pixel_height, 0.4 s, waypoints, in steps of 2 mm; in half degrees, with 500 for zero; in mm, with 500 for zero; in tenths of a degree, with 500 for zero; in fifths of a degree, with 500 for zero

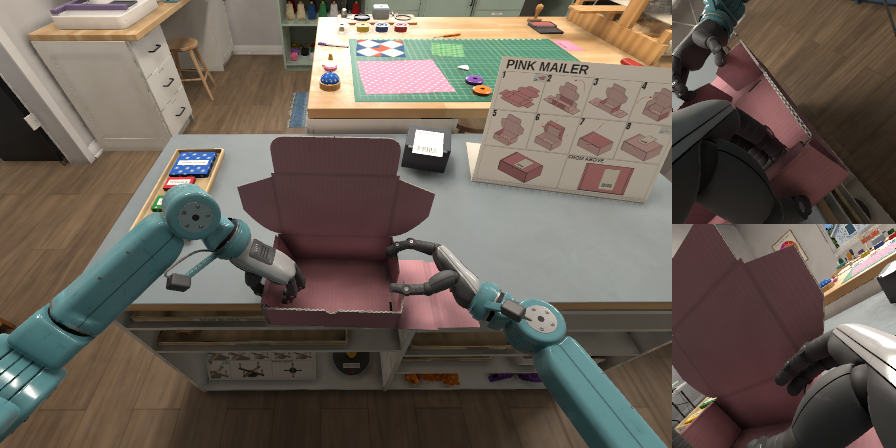R 105 449 297, -99 17 3, 1 -12 99, 54, tips 15 12 125, 21 81 126, 5 81 125. L -110 497 271, -7 100 0, -100 -7 4, 19, tips 15 -29 123, 21 -63 125, 4 -64 125. Base. Head 0 48. Camera 1330, 0 74 67, 100 0 0

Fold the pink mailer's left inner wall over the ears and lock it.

R393269439499500500502t497499500i500500500m497502501 L274293417499500492481t502477493i499521493m500510497 B500500500
